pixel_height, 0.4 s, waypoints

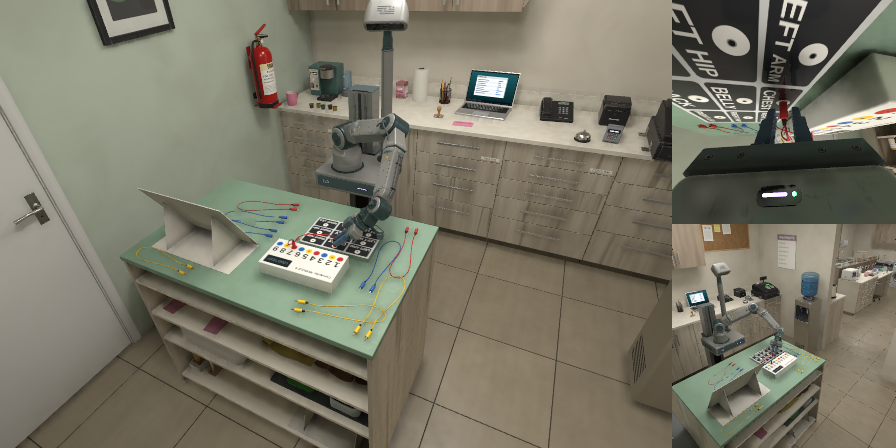R -49 942 1202, -71 70 11, -14 1 -99, 22. Base. Camera 996, -3 58 81, 100 6 0

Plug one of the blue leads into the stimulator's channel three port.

R347226121525462493500 B500500500
